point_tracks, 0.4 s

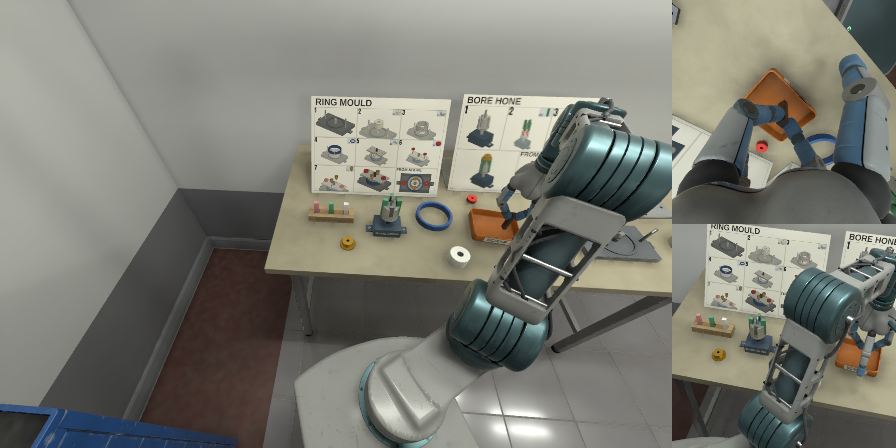R 478 -25 740, 0 64 77, -98 -15 13, 5, tips 0 -13 156, 97 0 156, 0 11 157, -98 0 156. Camera 653, 0 -64 -77
0: (537.3, 179.9, 0.648)
1: (517.1, 214.5, 0.738)
2: (507.4, 213.2, 0.741)
3: (0.000, -0.013, 0.156)
4: (0.097, 0.000, 0.156)
5: (0.000, 0.011, 0.157)
6: (-0.098, 0.000, 0.156)

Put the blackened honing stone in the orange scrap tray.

0: (526.8, 191.1, 0.673)
1: (507.6, 223.1, 0.763)
2: (500.0, 222.1, 0.766)
3: (0.000, 0.001, 0.149)
5: (0.000, -0.009, 0.143)
